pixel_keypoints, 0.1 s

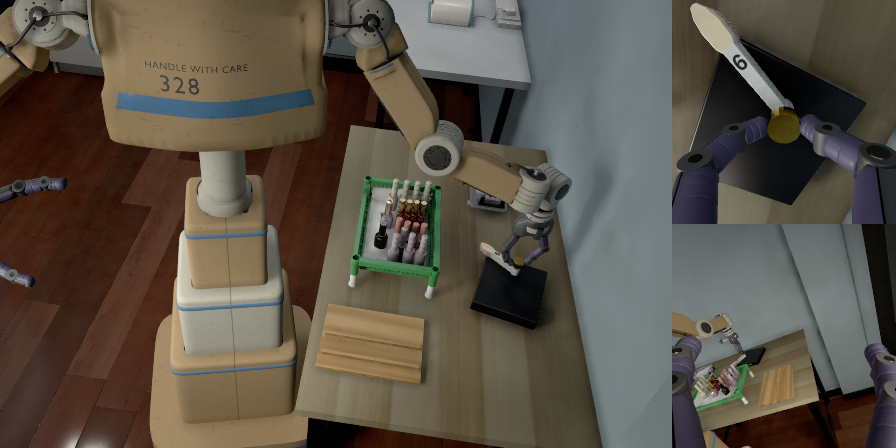R -416 10 889, 99 16 3, -14 92 -36, 126, tips 0 -74 146, 0 74 147. L 432 85 1481, -7 72 69, 99 -3 13, 22, tips 0 20 146, 0 -19 146. Base. Camera 1123, 7 -72 -69

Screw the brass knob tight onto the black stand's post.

R131488500 L696497500687552499676553501t500487495i500518493 B500500500
